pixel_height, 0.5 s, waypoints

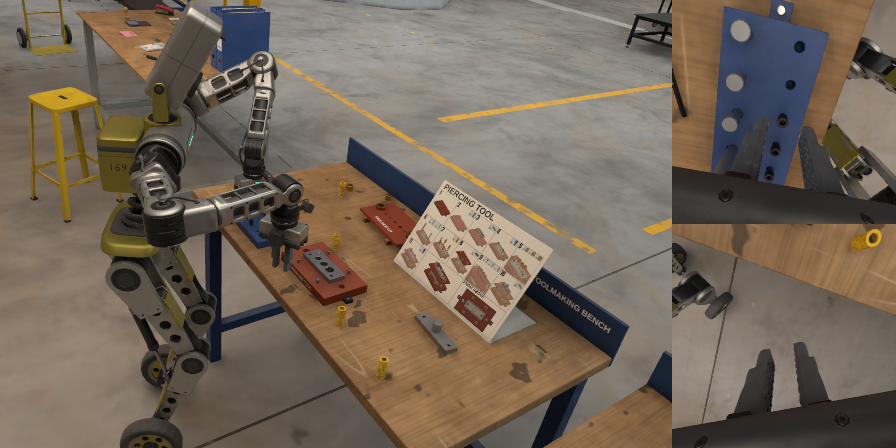R -49 840 1183, 0 100 0, 91 0 -42, 21. L -170 943 1616, 1 100 -1, -84 0 -54, 31. Base. Camera 1032, 5 51 86, 99 -10 0

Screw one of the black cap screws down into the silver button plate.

R281263192 L250211074502500501500 B500500500
